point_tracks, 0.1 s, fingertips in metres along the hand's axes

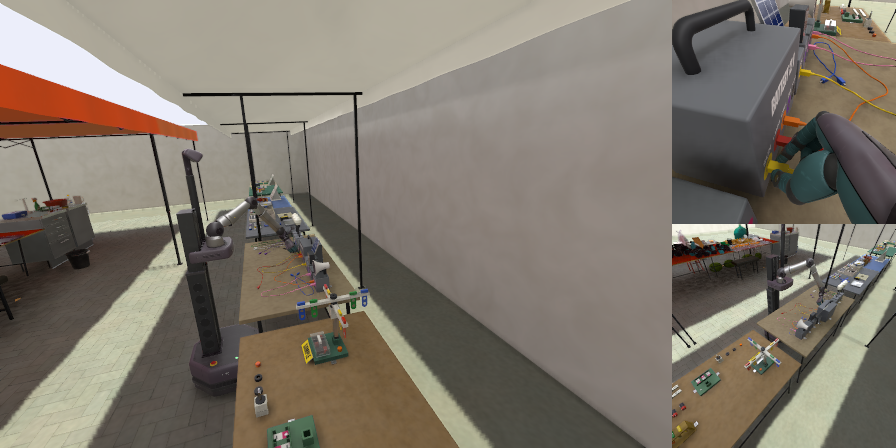R -309 232 2311, 59 74 32, 21 24 -95, 0, tips 15 36 123, 16 57 126, 6 45 63, -10 43 56, -22 42 51. Base. Camera 882, -5 -96 -27
0: (288.2, 240.6, 2.272)
1: (297.4, 250.7, 2.320)
2: (297.6, 251.5, 2.301)
3 thumb: (0.015, 0.036, 0.123)
4 index: (0.016, 0.057, 0.126)
5 middle: (0.006, 0.045, 0.063)
6 ring: (-0.010, 0.043, 0.056)
7 little: (-0.022, 0.042, 0.051)
base: (0.000, 0.000, 0.000)

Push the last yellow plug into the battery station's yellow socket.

0: (289.3, 240.3, 2.276)
1: (298.5, 250.3, 2.325)
2: (298.7, 251.1, 2.306)
3 thumb: (0.021, 0.064, 0.111)
4 index: (0.022, 0.026, 0.110)
7 little: (-0.021, 0.041, 0.052)
